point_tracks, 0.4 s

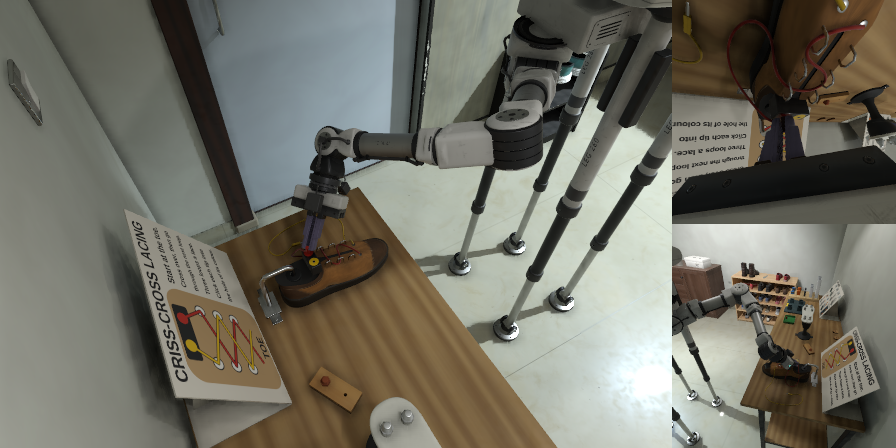R -58 44 998, -24 96 14, 92 27 -29, 6. Camera 1734, -6 -62 -78
0: (321.6, 189.8, 0.982)
1: (303.3, 241.3, 1.002)
2: (313.9, 244.6, 0.995)

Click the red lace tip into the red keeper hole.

0: (321.8, 189.6, 0.982)
1: (301.5, 240.4, 1.004)
2: (316.1, 245.0, 0.993)
